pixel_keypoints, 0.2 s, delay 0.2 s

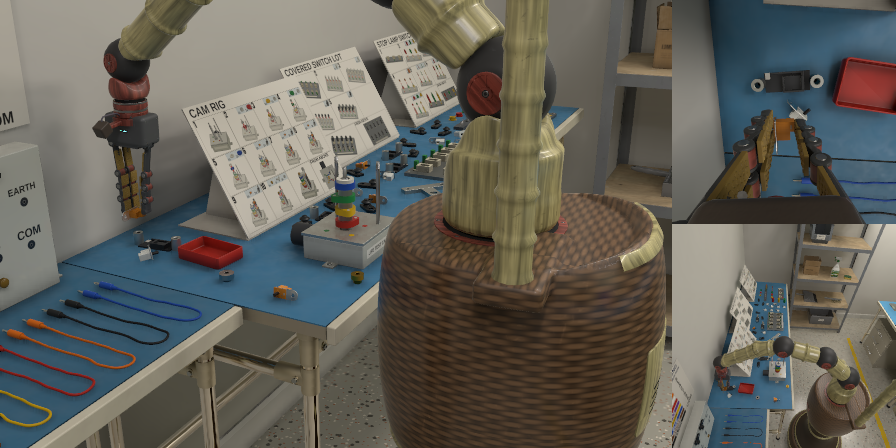R -389 -43 1559, -2 93 36, 91 17 -38, 24. Base. Camera 615, -2 -93 -35

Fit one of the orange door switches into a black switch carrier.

R307378510312461515315469506 B500500500
